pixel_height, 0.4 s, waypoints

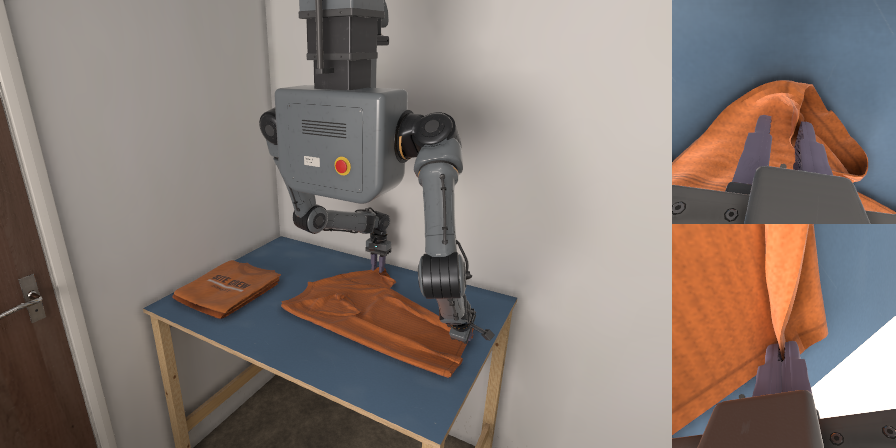R 409 869 1218, 35 77 53, 42 -64 64, 4. L 162 855 1672, 0 100 0, 84 0 -55, 24. Base. Camera 892, 0 37 93, 100 1 0

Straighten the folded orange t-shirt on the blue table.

R466334024500500500502 L377262056500514500500 B500500500
